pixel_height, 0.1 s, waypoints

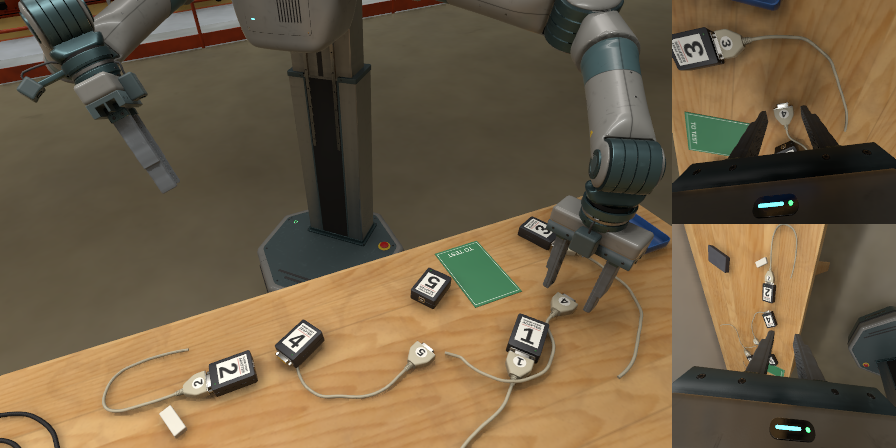R -291 371 552, 38 88 -29, -27 41 87, 36. L 364 605 486, 0 100 0, 63 0 -77, 62. Camera 645, -5 65 75, 100 7 0

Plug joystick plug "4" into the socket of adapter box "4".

R167180275500500500500 L565298017500501500500
